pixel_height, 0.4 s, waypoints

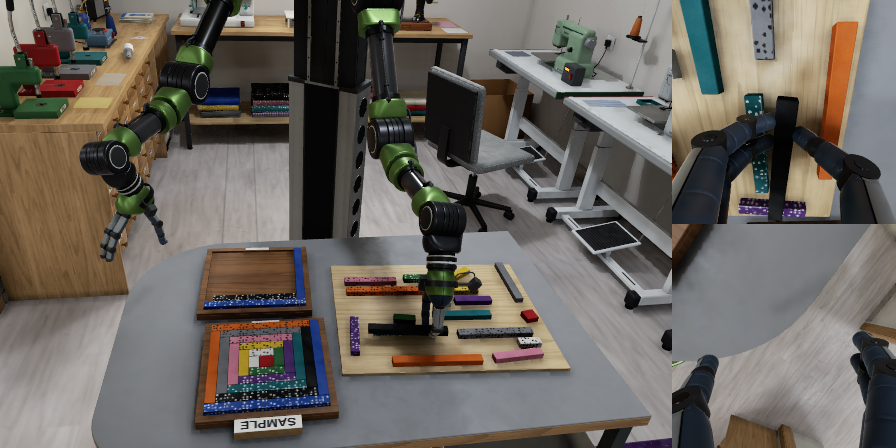R -444 732 1062, -7 98 -19, -62 -19 -76, 126, tips 0 -75 146, 12 74 147, -12 74 147. L 238 772 859, 1 100 1, -3 2 -100, 15, tips 0 16 145, 12 -15 147, -12 -16 147. Base. Camera 828, 2 52 85, 100 -4 0

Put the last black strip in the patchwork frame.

R135245097500500500500 L379298079514553497486t500492497i500507497m500508497 B500500500
